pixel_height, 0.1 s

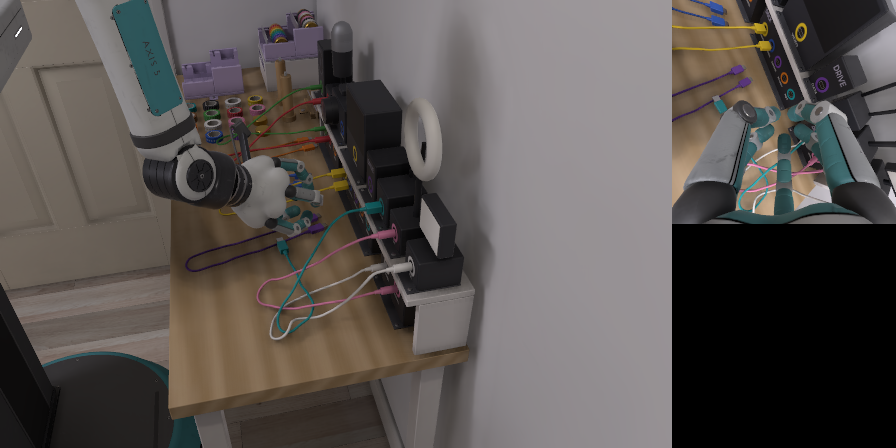R -67 525 761, 54 60 59, 64 16 -75, 26, tips 0 -21 147, 20 -7 147, 13 17 147, -12 17 147, -20 -7 147. Base. Camera 682, -1 60 80, 100 2 0

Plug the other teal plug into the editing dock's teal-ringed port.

R295204148497485502499t500499500i500500500m500501500r500500500l499500500 B500500500
